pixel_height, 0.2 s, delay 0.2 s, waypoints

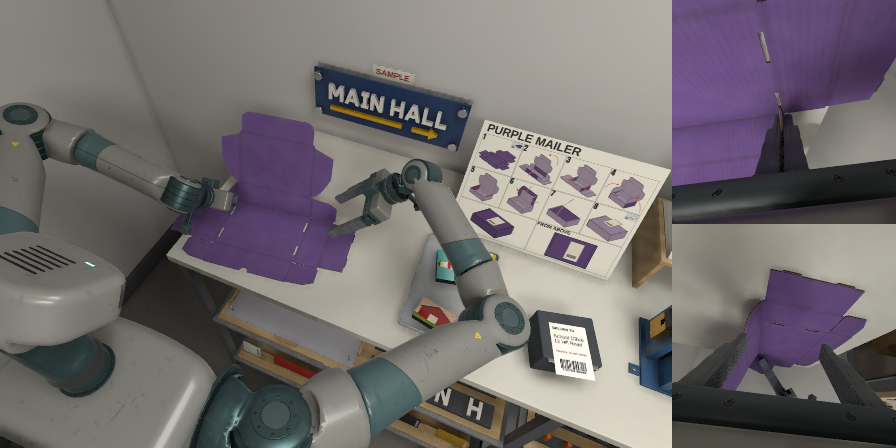R 9 828 663, -71 69 14, -19 0 -98, 105. L -288 888 771, 19 76 62, -96 1 29, 2. Base. Camera 924, 1 79 61, 100 -1 0

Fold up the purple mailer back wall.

R338206092500500500500 L231198033498500501498 B500500500
